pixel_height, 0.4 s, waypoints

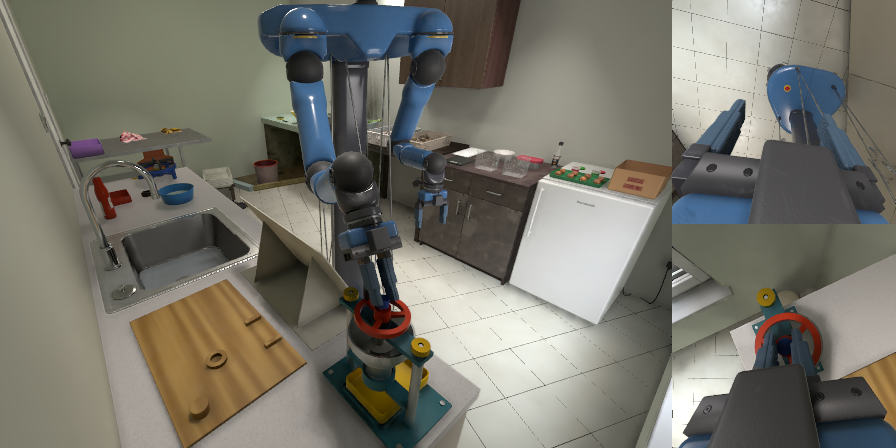R 76 365 429, 23 82 -53, -92 0 -40, 21. L 348 557 1074, 3 99 -10, -95 0 -30, 94. Base. Camera 634, -1 46 89, 100 2 0

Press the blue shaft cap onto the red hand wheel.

R382304249500500500479 L430221076501500500500 B499500500
